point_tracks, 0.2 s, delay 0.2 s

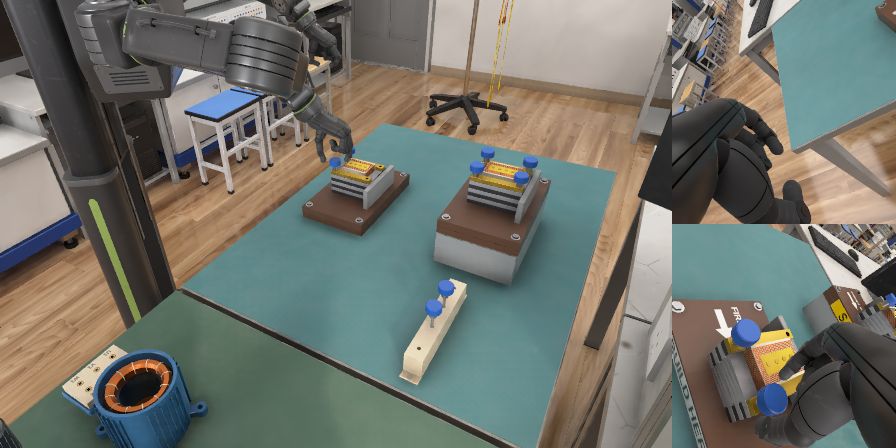R -2 -147 1060, 2 84 55, 100 -3 2, 24, tips 12 14 105, 13 65 106, 6 37 62, -9 35 54, -18 33 49. L -32 -442 1364, 4 81 58, -96 -13 25, 16, tips 14 -20 90, 14 -59 92, 5 -36 62, -8 -34 55, -18 -33 50. Base. Camera 617, -3 -81 -58
0: (333.3, 103.2, 0.995)
1: (324.2, 156.6, 1.060)
2: (344.4, 156.0, 1.061)
3: (0.012, 0.014, 0.105)
4: (0.013, 0.065, 0.106)
5: (0.006, 0.037, 0.062)
6: (-0.009, 0.035, 0.054)
7: (-0.018, 0.033, 0.049)
10: (321.5, 21.6, 1.294)
11: (317.8, 66.1, 1.368)
12: (329.8, 66.8, 1.359)
13: (0.014, -0.020, 0.090)
14: (0.014, -0.059, 0.092)
15: (0.005, -0.036, 0.062)
16: (-0.008, -0.034, 0.055)
17: (-0.018, -0.033, 0.050)
base: (0.000, 0.000, 0.000)

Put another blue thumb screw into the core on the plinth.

0: (339.0, 102.5, 0.958)
1: (329.5, 157.6, 1.025)
2: (350.4, 157.3, 1.024)
5: (0.006, 0.037, 0.061)
6: (-0.009, 0.034, 0.055)
7: (-0.018, 0.033, 0.050)
10: (321.5, 21.6, 1.294)
11: (317.8, 66.1, 1.368)
12: (329.7, 66.7, 1.360)
13: (0.014, -0.019, 0.090)
15: (0.006, -0.036, 0.062)
17: (-0.018, -0.033, 0.049)
